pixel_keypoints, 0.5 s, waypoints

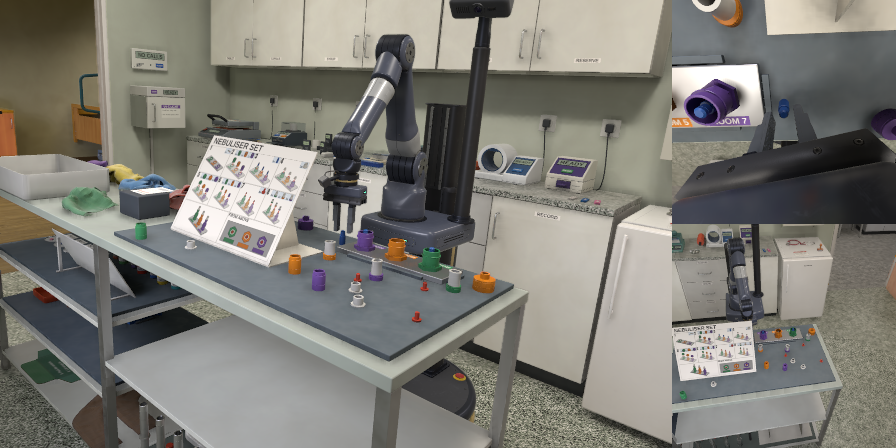R 20 10 1426, -5 97 25, -90 -16 42, 29. Base. Camera 421, 6 -97 -25

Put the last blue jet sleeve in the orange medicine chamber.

R509442501510507504501505497
